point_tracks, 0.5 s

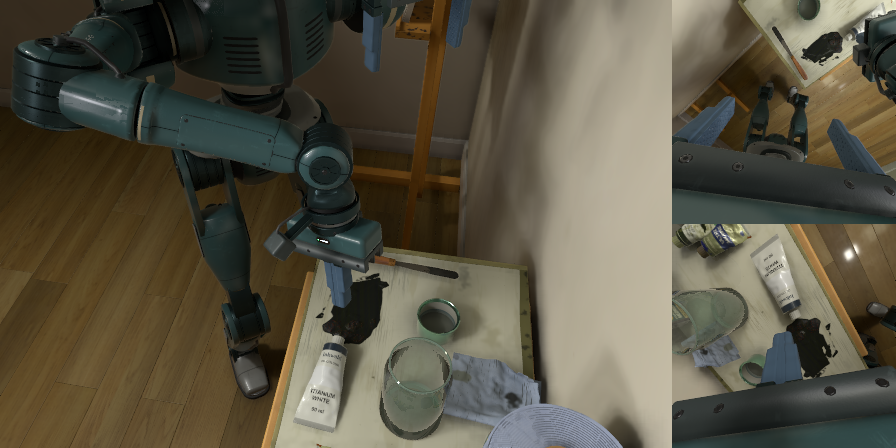R 7 95 787, 9 82 56, -85 -23 48, 0. L 97 -218 730, -1 68 73, -88 34 -33, 110. Camera 766, 1 -68 -73
0: (331.7, 220.0, 0.719)
1: (346.7, 296.7, 0.782)
2: (333.9, 292.4, 0.791)
10: (425.1, -53.2, 0.642)
11: (368.1, 59.6, 0.709)
12: (456.3, 33.6, 0.752)

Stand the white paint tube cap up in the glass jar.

0: (336.9, 219.5, 0.732)
1: (357.4, 300.4, 0.785)
2: (325.4, 290.3, 0.807)
10: (425.1, -53.2, 0.642)
11: (368.1, 59.7, 0.709)
12: (456.3, 33.6, 0.752)
